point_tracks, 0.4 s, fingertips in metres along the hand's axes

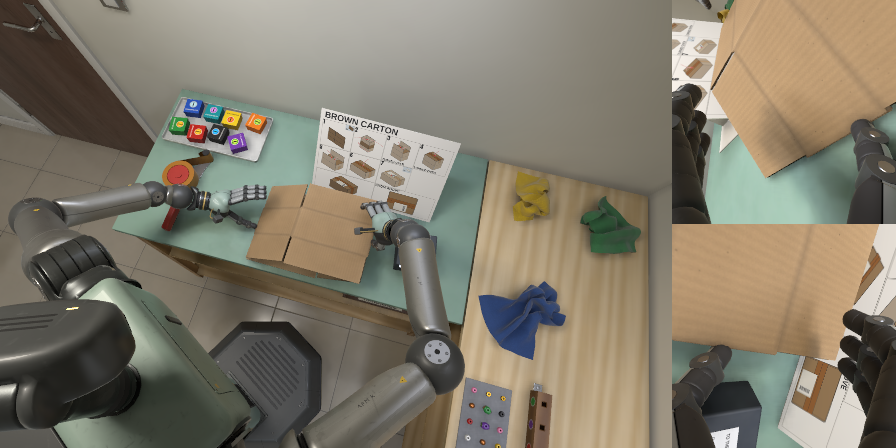R 111 3 1162, -26 -10 96, -10 -99 -13, 93, tips 0 -55 145, 23 56 147, 0 56 147, -23 56 147. L -258 -45 1246, 93 16 34, -34 73 59, 125, tips 0 69 147, 23 -74 147, 0 -74 147, -23 -74 147. Base. Camera 1224, 0 -35 -94
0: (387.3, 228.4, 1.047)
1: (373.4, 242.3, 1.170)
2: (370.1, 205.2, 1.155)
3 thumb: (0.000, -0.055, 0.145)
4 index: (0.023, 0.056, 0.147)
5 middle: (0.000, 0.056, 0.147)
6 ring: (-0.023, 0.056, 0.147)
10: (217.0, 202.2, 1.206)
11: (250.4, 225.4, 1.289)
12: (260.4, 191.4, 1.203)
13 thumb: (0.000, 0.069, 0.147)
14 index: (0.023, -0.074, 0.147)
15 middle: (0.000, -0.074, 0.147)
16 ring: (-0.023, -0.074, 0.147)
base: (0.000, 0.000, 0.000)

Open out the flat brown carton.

0: (379.8, 262.1, 0.977)
1: (371.6, 255.0, 1.109)
2: (364.8, 221.4, 1.054)
3 thumb: (0.000, -0.056, 0.145)
4 index: (0.023, 0.055, 0.146)
5 middle: (0.000, 0.055, 0.146)
6 ring: (-0.023, 0.055, 0.146)
10: (217.4, 230.2, 1.184)
11: (257.1, 242.4, 1.266)
12: (257.1, 212.0, 1.162)
13 thumb: (0.000, 0.068, 0.148)
